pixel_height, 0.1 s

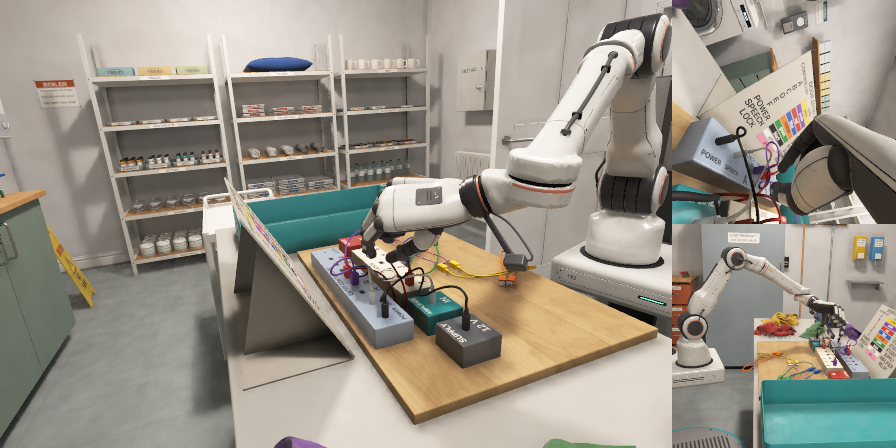R 71 252 635, -28 72 63, -94 -33 -4, 5, tips 21 47 177, 22 86 178, 9 61 105, -14 57 94, -30 56 84. Base. Camera 388, -2 29 96, 100 6 0

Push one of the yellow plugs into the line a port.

R388246142486523511501t501500500i500500500m500500500r500499500l500500500 B500500500
